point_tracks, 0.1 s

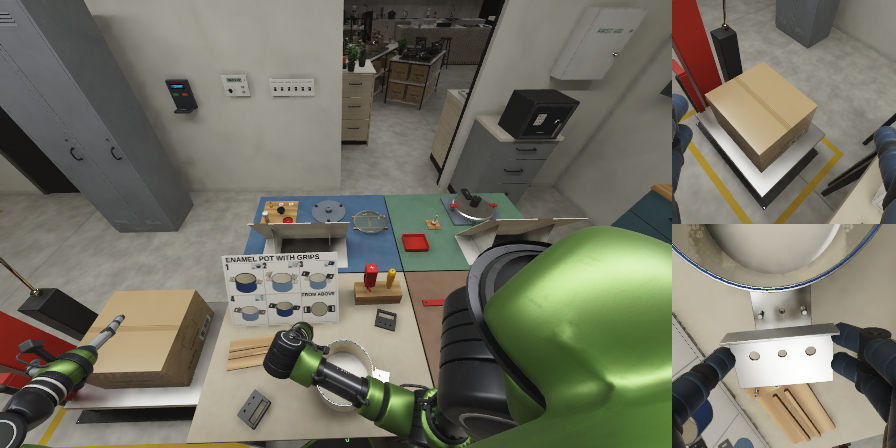R -100 402 749, -1 71 70, -26 67 -69, 67, tips 0 -43 145, 12 41 146, -12 41 146. L -581 271 551, -60 -6 80, 71 -50 50, 126, tips 0 75 145, 12 -74 147, -12 -74 147. Base. Camera 1848, 0 -71 -71
0: (299.1, 338.3, 0.665)
1: (307.6, 338.8, 0.779)
2: (297.6, 368.3, 0.719)
3: (0.000, -0.043, 0.145)
4: (0.012, 0.041, 0.146)
5: (-0.012, 0.041, 0.146)
10: (64.0, 370.8, 0.455)
11: (117.1, 319.8, 0.587)
12: (37.5, 367.5, 0.515)
13: (0.000, 0.075, 0.145)
14: (0.012, -0.074, 0.147)
15: (-0.012, -0.074, 0.147)
base: (0.000, 0.000, 0.000)

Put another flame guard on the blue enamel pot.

0: (301.0, 339.7, 0.667)
1: (308.4, 342.4, 0.776)
2: (300.2, 366.9, 0.726)
3: (0.000, -0.031, 0.144)
4: (0.012, 0.032, 0.145)
5: (-0.012, 0.032, 0.145)
10: (64.0, 370.9, 0.455)
11: (117.1, 319.9, 0.587)
12: (37.5, 367.5, 0.515)
